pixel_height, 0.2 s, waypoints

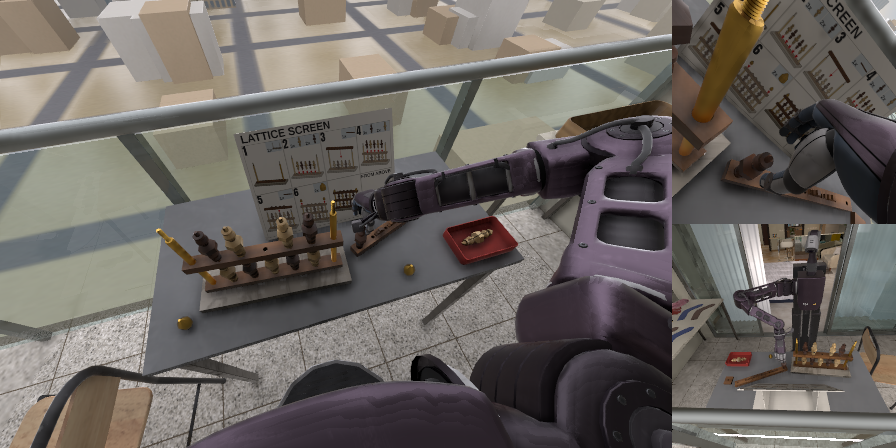R 64 480 351, 0 100 0, -35 0 94, 48, tips 12 10 105, 17 72 106, 3 69 105, -10 64 102, -23 62 92. Base. Head -15 54. Camera 624, 0 81 58, 100 0 0

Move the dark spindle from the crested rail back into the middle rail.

R362220145500500500499t500500500i500501500m500501500r500500500l500499499 B500500500
